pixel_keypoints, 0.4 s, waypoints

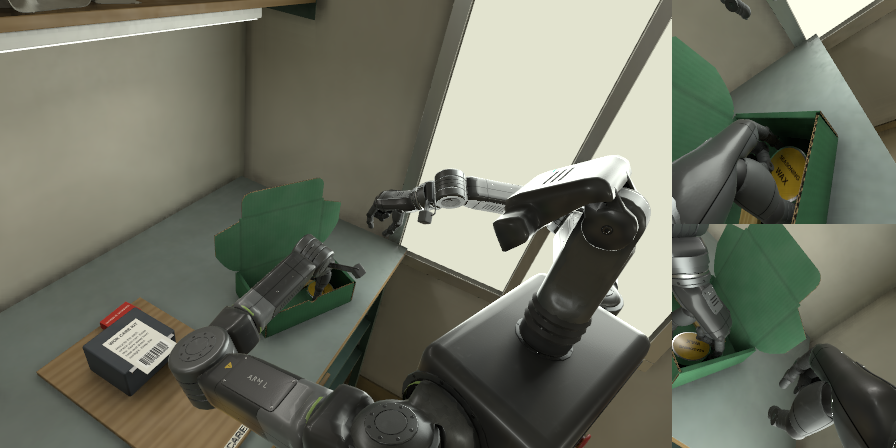R 111 10 1050, -25 67 69, -86 -48 15, 14, tips 15 26 124, 15 67 126, 6 44 74, -10 40 66, -22 39 60. L -39 169 1040, -14 80 58, -22 54 -81, 51, tips 15 -2 124, 15 -92 125, 6 -44 73, -10 -40 63, -22 -39 58. Base. Camera 1621, 14 -80 -58

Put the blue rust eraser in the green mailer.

R558455500546508501537501499t500500500i500500500m500500500r500500499l500500500 L491518461480591459488560467t500500500i500500500m500500501r500500503l501500502 B500500500
